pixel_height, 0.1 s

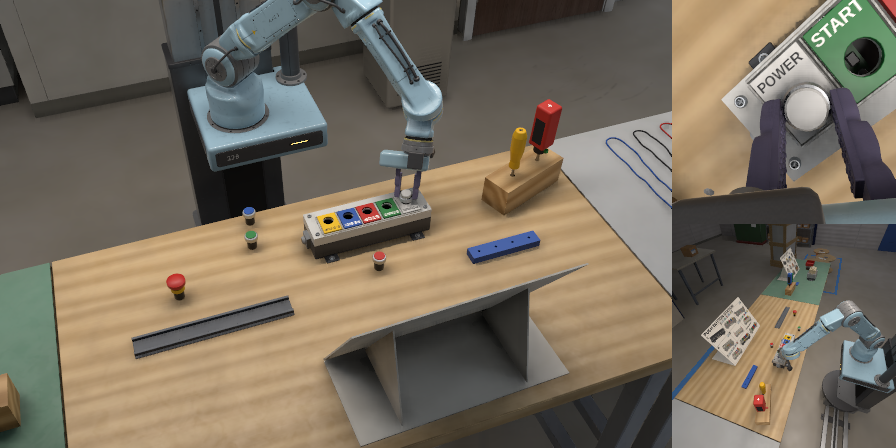R 149 1081 1182, -10 85 -52, -98 0 20, 27. Base. Camera 1170, -1 70 71, 100 2 0

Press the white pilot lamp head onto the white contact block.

R411197075501500500474 B500500500
